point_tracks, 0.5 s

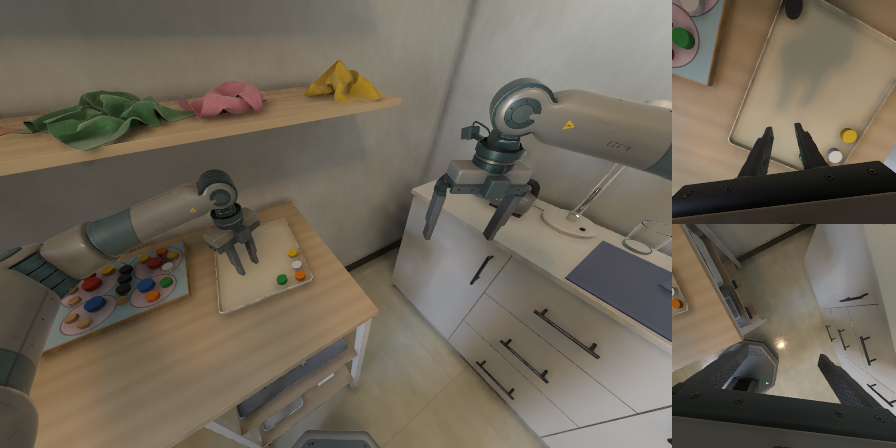R 277 21 507, 0 76 65, 100 1 -1, 128. L -261 121 660, 0 76 65, 52 -55 65, 40. Base. Camera 585, 0 -76 -65
0: (479.5, 186.0, 0.429)
1: (424.6, 231.8, 0.507)
2: (490.3, 232.3, 0.506)
10: (234.9, 234.3, 0.582)
11: (254.2, 257.3, 0.679)
12: (238.4, 270.9, 0.641)
base: (0.000, 0.000, 0.000)

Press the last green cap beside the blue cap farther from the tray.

0: (479.8, 186.1, 0.429)
1: (424.8, 231.9, 0.508)
2: (490.6, 232.4, 0.506)
10: (269.8, 242.8, 0.584)
11: (285.8, 265.7, 0.678)
12: (268.7, 277.2, 0.646)
